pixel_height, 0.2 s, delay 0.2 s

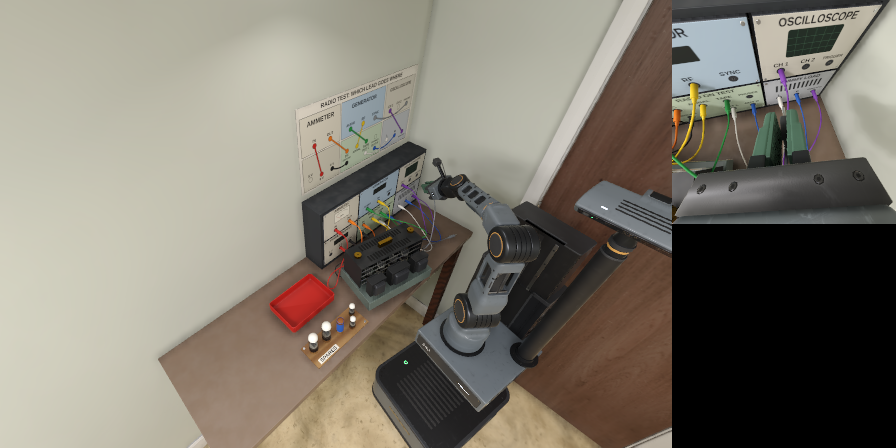R 373 782 1060, -38 55 74, 79 -22 57, 10. Base. Camera 1039, 1 68 73, 100 -1 0

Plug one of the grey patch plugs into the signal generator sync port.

R401193207488483518490 B500500500
